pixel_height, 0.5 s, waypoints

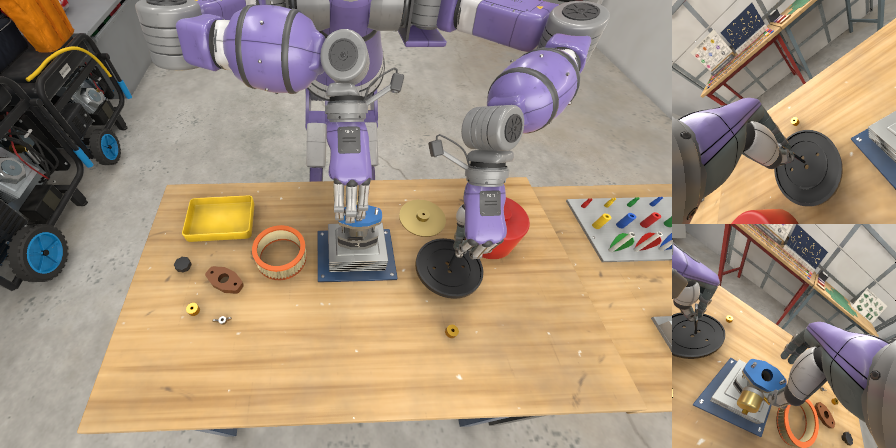R 36 440 373, 1 100 -1, 3 -1 -100, 56, tips 15 11 125, 21 82 125, 4 82 125, -12 83 122. L 237 519 317, 0 100 0, -3 0 100, 0, tips 15 -36 125, 17 -52 126, 6 -45 66, -10 -41 59. Base. Camera 631, 1 81 59, 100 -1 0

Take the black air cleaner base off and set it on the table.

R361194196500500500501t500500500i500499500m500500500r500500500 L456259078500499501501t501490498i501505498m500500500r500500500 B500500500
